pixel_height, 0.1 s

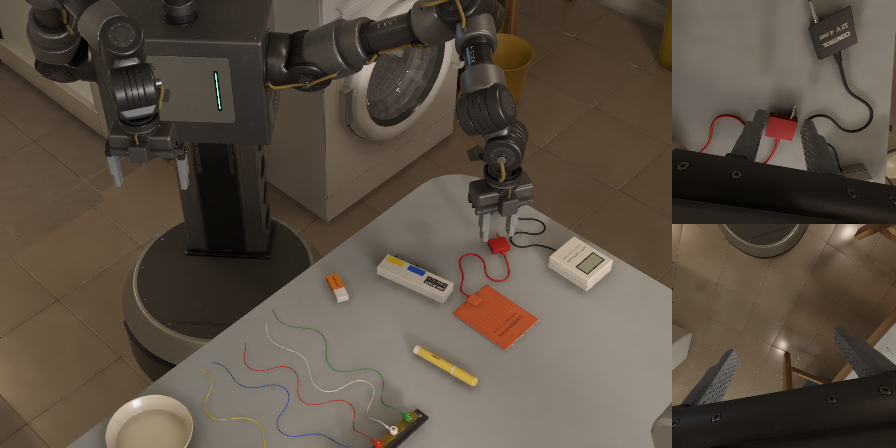R -359 1229 1367, 0 100 0, 100 0 -8, 110. L 278 1372 1366, 1 100 -4, 96 0 27, 42. Camera 1402, -1 70 71, 100 2 0

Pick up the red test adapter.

R150179173 L496235018500500500500
